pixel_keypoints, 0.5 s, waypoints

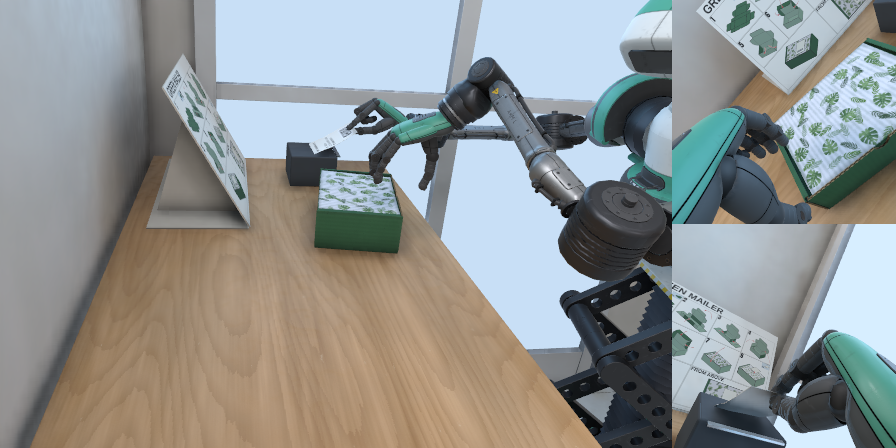R 39 -233 1321, -91 42 3, -41 -87 -28, 0, tips 15 40 124, 19 50 125, 7 43 70, -10 40 62, -21 40 56. L 117 -81 977, -16 89 42, 98 21 -7, 64, tips 15 -7 124, 21 -87 126, 4 -86 126, -13 -87 121, -28 -89 109. Base. Camera 454, 8 -91 -41

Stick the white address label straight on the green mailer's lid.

R574279483531323485526306484t501509497i500491496m500500494r500500496l500501496 L579333500585438500542425500t499500500i500500500m500500500r500500500l500500500 B500500500
